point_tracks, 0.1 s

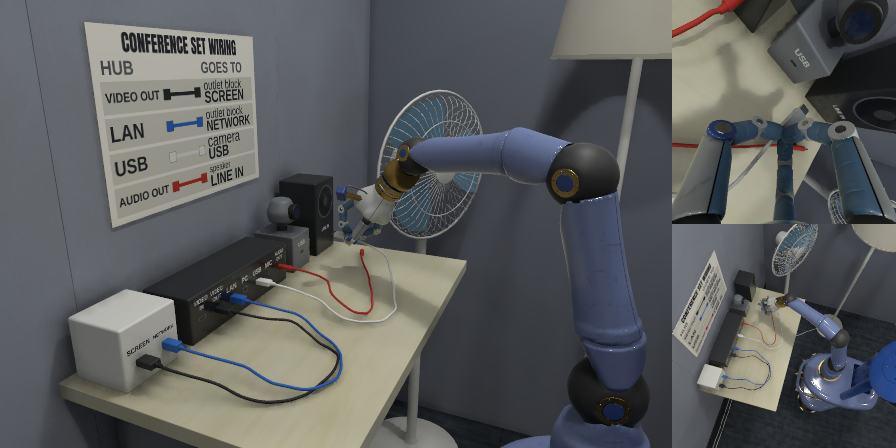R 26 29 1129, -51 64 58, 21 -56 80, 1, tips 0 -9 133, 5 3 130, -8 6 133. Base. Camera 441, 0 -96 -30
0: (376.9, 200.0, 1.060)
1: (345.6, 238.7, 1.121)
2: (347.5, 233.2, 1.138)
3: (0.000, -0.009, 0.133)
4: (0.005, 0.003, 0.130)
5: (-0.008, 0.006, 0.133)
base: (0.000, 0.000, 0.000)

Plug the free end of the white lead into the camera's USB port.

0: (365.7, 205.2, 1.068)
1: (335.4, 246.2, 1.120)
2: (336.3, 241.0, 1.137)
3: (0.000, -0.002, 0.128)
4: (-0.001, -0.001, 0.126)
5: (0.001, 0.000, 0.125)
